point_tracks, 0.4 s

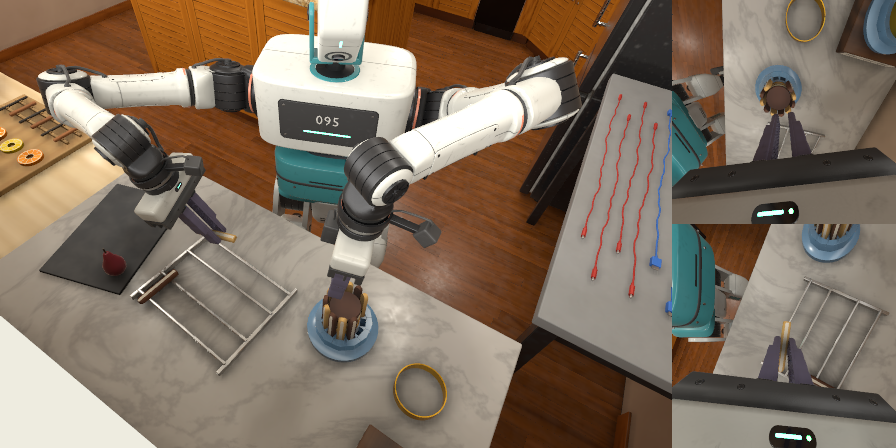R -239 18 785, 29 54 79, -30 83 -46, 14. L 3 99 646, -17 61 77, -21 74 -63, 17. Base. Camera 1618, 5 -63 -77
0: (178.1, 196.1, 0.691)
1: (218.3, 225.1, 0.793)
2: (210.8, 239.4, 0.777)
10: (352.0, 241.4, 0.553)
11: (334.5, 293.2, 0.634)
12: (339.2, 274.3, 0.658)
base: (0.000, 0.000, 0.000)

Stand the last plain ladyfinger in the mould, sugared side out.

0: (182.2, 198.0, 0.678)
1: (232.0, 230.9, 0.763)
2: (219.6, 239.7, 0.764)
10: (342.4, 222.8, 0.552)
11: (314.1, 272.3, 0.633)
12: (327.7, 258.8, 0.655)
